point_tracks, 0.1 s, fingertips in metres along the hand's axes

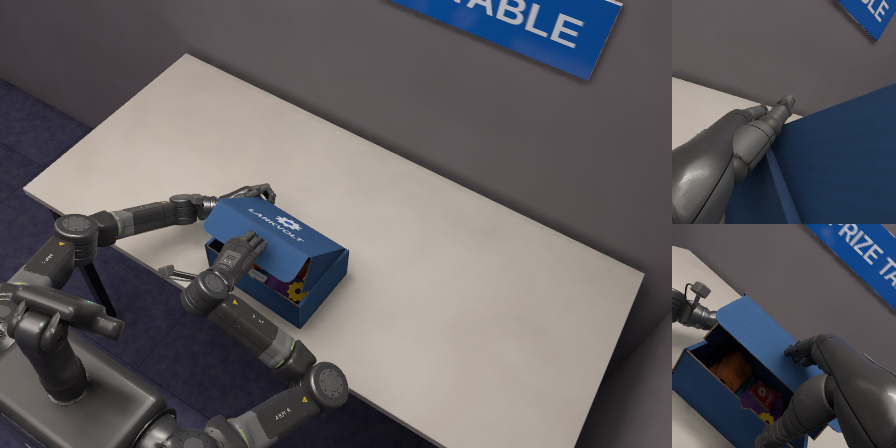R -217 88 1499, 9 27 96, 34 -91 22, 96, tips 15 -12 123, 21 106 124, 4 106 125, -13 107 122, -28 105 102. L -181 -26 1765, 85 52 9, -48 83 -30, 0, tips 65 -96 79, 23 -81 105, 4 -84 111, -13 -78 106, -32 -69 91. Base. Camera 2297, 4 -59 -81
0: (225.9, 249.8, 1.384)
1: (229.5, 285.9, 1.486)
2: (248.5, 238.4, 1.512)
3 thumb: (0.015, -0.012, 0.123)
4 index: (0.021, 0.106, 0.124)
5 middle: (0.004, 0.106, 0.125)
6 ring: (-0.013, 0.107, 0.122)
7 little: (-0.028, 0.105, 0.102)
10: (228.3, 189.6, 1.755)
11: (265.3, 216.3, 1.762)
12: (269.0, 210.1, 1.768)
13 thumb: (0.065, -0.096, 0.079)
14 index: (0.023, -0.081, 0.105)
15 middle: (0.004, -0.084, 0.111)
16 ring: (-0.013, -0.078, 0.106)
17 little: (-0.032, -0.069, 0.091)
base: (0.000, 0.000, 0.000)

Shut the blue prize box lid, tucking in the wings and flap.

0: (224.4, 253.6, 1.393)
1: (228.9, 287.9, 1.497)
2: (248.1, 240.8, 1.520)
3 thumb: (0.015, -0.012, 0.122)
10: (228.6, 190.3, 1.756)
11: (265.6, 217.0, 1.763)
12: (269.4, 210.8, 1.769)
13 thumb: (0.065, -0.095, 0.080)
16 ring: (-0.013, -0.078, 0.105)
